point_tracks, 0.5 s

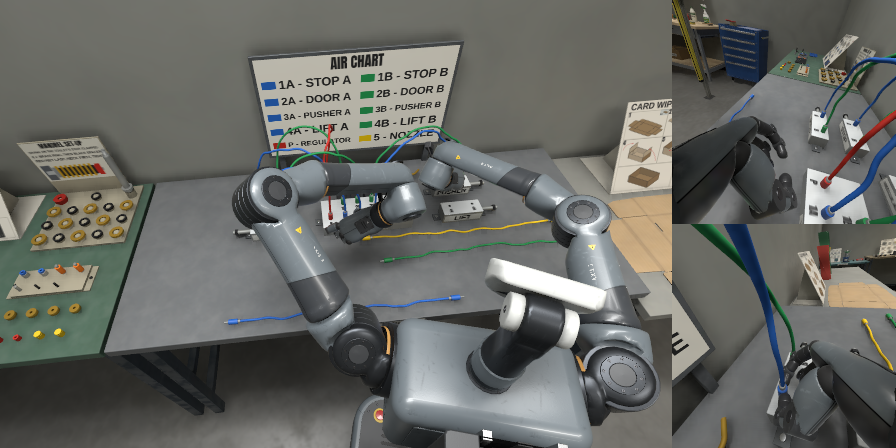R 337 -146 1147, -14 1 99, 99 -4 14, 1, tips 17 34 108, 25 57 109, 6 45 63, -14 43 56. L 17 -1 962, -26 1 97, 80 -56 22, 10, tips 17 -28 108, 26 -65 109, 6 -43 74, -13 -40 67. Base. Camera 854, -3 -64 -77
0: (457.8, 171.8, 1.028)
1: (436.6, 177.6, 1.146)
2: (442.8, 177.5, 1.149)
3: (0.017, 0.034, 0.108)
4: (0.025, 0.057, 0.109)
5: (0.006, 0.045, 0.063)
6: (-0.014, 0.043, 0.056)
10: (355.4, 222.4, 0.846)
11: (345.8, 219.7, 0.965)
12: (337.0, 225.9, 0.959)
13: (0.017, -0.028, 0.108)
14: (0.026, -0.065, 0.109)
15: (0.006, -0.043, 0.074)
16: (-0.013, -0.040, 0.067)
base: (0.000, 0.000, 0.000)

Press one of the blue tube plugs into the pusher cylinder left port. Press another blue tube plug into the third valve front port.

0: (455.0, 171.6, 1.042)
1: (435.8, 181.3, 1.159)
2: (441.8, 181.1, 1.161)
3: (0.021, 0.056, 0.095)
4: (0.023, 0.036, 0.093)
10: (355.3, 222.3, 0.847)
11: (345.8, 219.6, 0.966)
12: (336.9, 225.8, 0.959)
13: (0.017, -0.027, 0.108)
14: (0.025, -0.064, 0.109)
15: (0.006, -0.044, 0.074)
16: (-0.013, -0.040, 0.066)
